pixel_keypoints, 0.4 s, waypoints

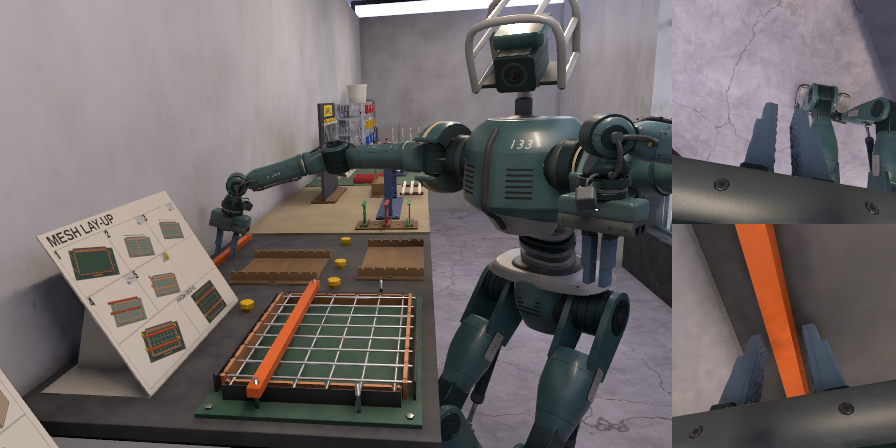R -332 81 1609, -22 94 26, 96 26 -9, 33. L 390 79 803, 4 97 22, -60 -15 79, 13. Base. Camera 436, -5 -97 -22

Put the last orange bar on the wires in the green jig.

R396485500386540500392542502 L763459500 B500500500
